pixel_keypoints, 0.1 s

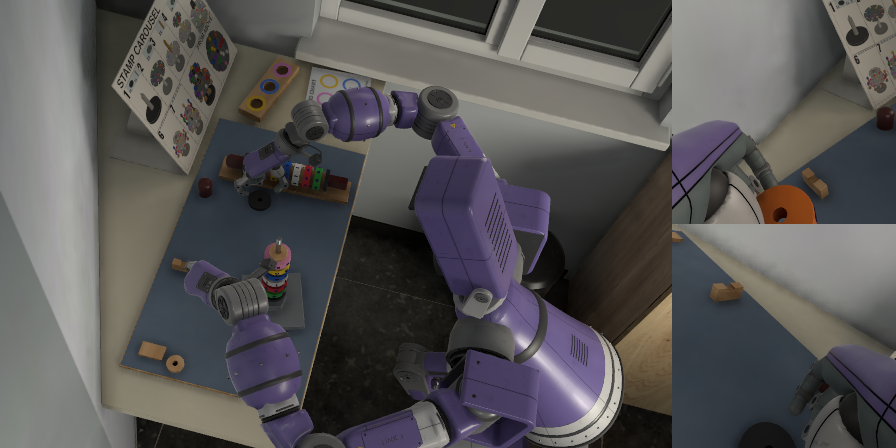R -171 -71 1799, -9 64 76, -97 12 -21, 37, tips 15 11 113, 15 83 115, 6 44 74, -10 40 66. L -230 118 1527, 5 25 97, 87 47 -17, 31, tips 15 -15 110, 16 -78 110, 6 -45 62, -11 -43 56. Base. Camera 1539, 12 -53 -84

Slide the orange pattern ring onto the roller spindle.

R426397500438450500411454500t500500500i500500501m500500500r500500500 L380547475401573478384560476t500493499i501508499m500500500r500500500 B500500500
